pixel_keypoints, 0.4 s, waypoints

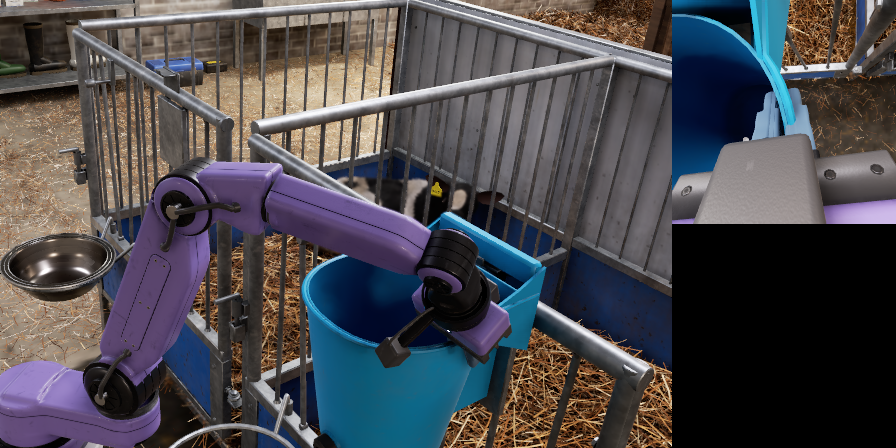R 159 148 867, 25 52 82, 69 49 -53, 8. Camera 1725, 7 -89 -46

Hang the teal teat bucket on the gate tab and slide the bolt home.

R618628495623683494637699499
